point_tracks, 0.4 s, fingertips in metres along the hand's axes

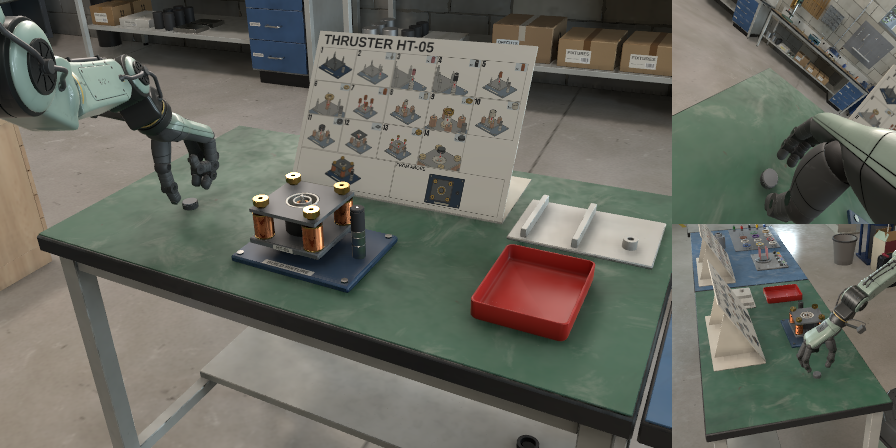R -271 -69 1255, 6 88 47, 50 -43 75, 51, tips 19 21 149, 31 92 150, 8 92 150, -13 49 79. Base. Camera 565, -5 -88 -47
0: (175.8, 123.1, 1.199)
1: (173.6, 193.2, 1.229)
2: (199.4, 177.9, 1.282)
3 thumb: (0.019, 0.021, 0.149)
4 index: (0.031, 0.092, 0.150)
5 middle: (0.008, 0.092, 0.150)
6 ring: (-0.013, 0.049, 0.079)
base: (0.000, 0.000, 0.000)

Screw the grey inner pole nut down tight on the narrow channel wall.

0: (176.5, 125.7, 1.201)
1: (173.9, 195.5, 1.231)
2: (199.7, 180.0, 1.285)
3 thumb: (0.019, 0.022, 0.149)
5 middle: (0.008, 0.091, 0.150)
6 ring: (-0.013, 0.049, 0.080)
